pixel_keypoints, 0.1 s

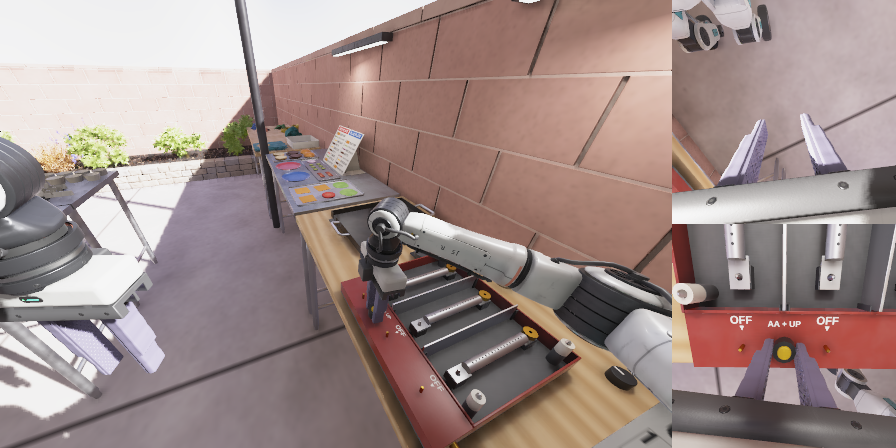R 93 209 541, -1 85 53, 24 51 -82, 30. L -278 185 304, 0 85 53, -100 2 -3, 47. Base. Camera 1382, 0 -85 -52

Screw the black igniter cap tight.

R543573500534617494540639503 L243613500271702500321700500 B500500500
